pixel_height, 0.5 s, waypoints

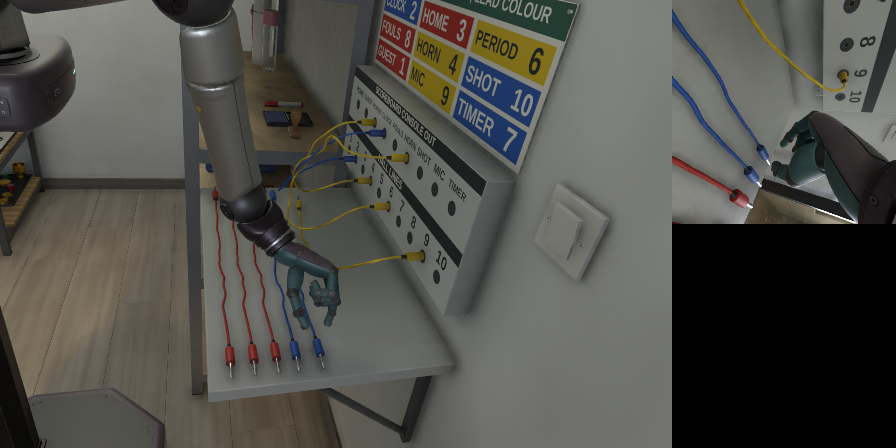R 40 553 611, 18 75 -64, 96 1 29, 13, tips 15 27 124, 15 67 125, 6 44 75, -10 40 66, -21 39 59. Base. Camera 607, 7 51 86, 99 -13 0

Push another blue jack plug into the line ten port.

R318322046503505499499t500500500i500500500m500500500r500501500l500500500 B500500500
